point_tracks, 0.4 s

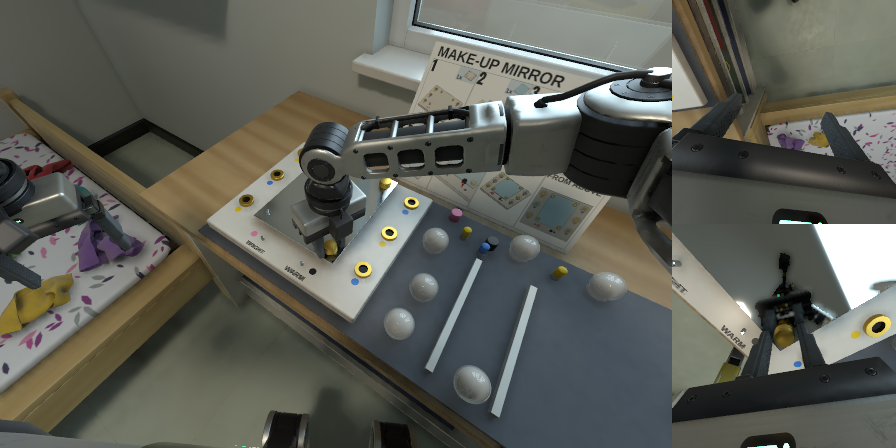R -11 39 533, 0 62 79, 84 -42 33, 34. L -363 49 410, 0 62 79, -84 43 -34, 104. Base. Head 5 52. Camera 509, 0 -62 -79
0: (328.0, 200.0, 0.439)
1: (316.3, 251.0, 0.524)
2: (341.3, 237.8, 0.542)
10: (1.2, 200.1, 0.316)
11: (25.1, 279.8, 0.389)
12: (125.2, 238.2, 0.431)
base: (0.000, 0.000, 0.000)
head: (0.079, 0.907)

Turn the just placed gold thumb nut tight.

0: (328.0, 199.7, 0.439)
1: (328.1, 256.9, 0.517)
2: (329.9, 232.4, 0.550)
10: (1.3, 200.0, 0.316)
11: (25.3, 279.6, 0.389)
12: (125.3, 238.1, 0.432)
